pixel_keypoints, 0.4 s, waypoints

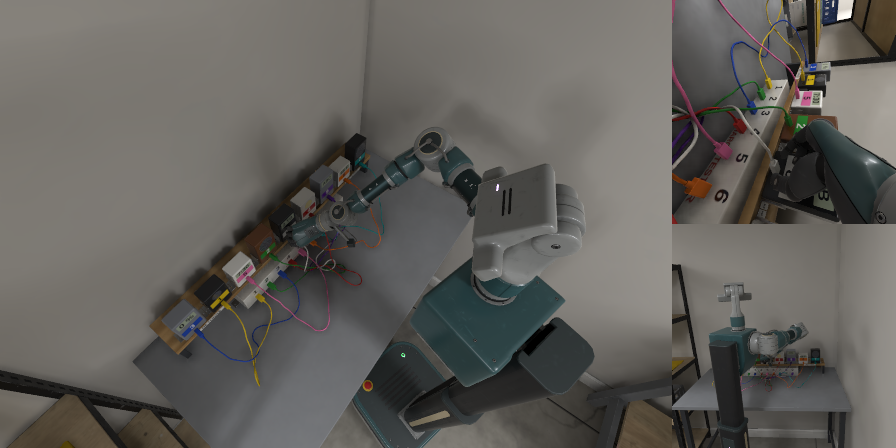R -140 41 1155, -51 -1 86, -70 59 -41, 13, tips 15 27 125, 15 67 126, 6 43 74, -10 40 66, -21 39 60. Base. Camera 1119, 0 -55 -83

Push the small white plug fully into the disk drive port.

R474520508462513507455521508t500500500i500500500m500500500r500500500l500500500 B500500500
